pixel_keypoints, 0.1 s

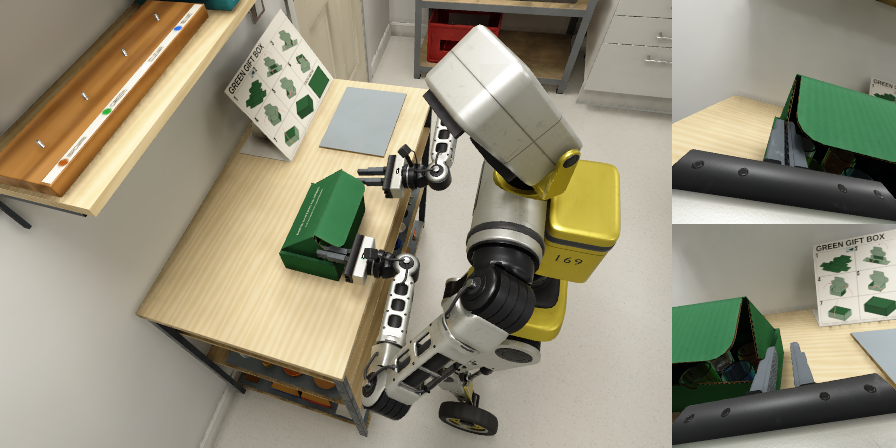R 69 -129 1203, -93 -3 37, 21 -86 46, 19. L -33 68 1084, -95 -19 25, 29 -83 47, 2. Base. Camera 1892, -13 -56 -82

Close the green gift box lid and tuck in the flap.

R558393501517418509517397511 L532555500486536499484543502 B500500500
